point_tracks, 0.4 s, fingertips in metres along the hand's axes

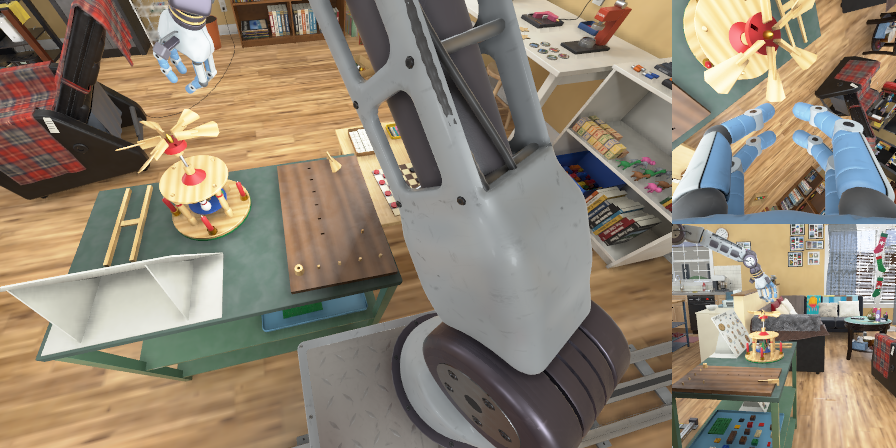R -346 -338 611, -49 28 83, -82 -48 -32, 19, tips 18 -18 146, 18 18 146, -18 18 147, -18 -18 147. Base. Camera 703, 0 -57 -82
0: (186.4, 30.7, 0.512)
1: (193.7, 82.1, 0.618)
2: (176.6, 71.0, 0.605)
3 thumb: (0.018, -0.018, 0.146)
4 index: (0.018, 0.018, 0.146)
5 middle: (-0.018, 0.018, 0.147)
6 ring: (-0.018, -0.018, 0.147)
base: (0.000, 0.000, 0.000)

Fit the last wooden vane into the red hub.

0: (224.1, 20.3, 0.523)
1: (216.9, 72.8, 0.619)
2: (209.4, 57.6, 0.619)
6 ring: (-0.018, -0.018, 0.146)
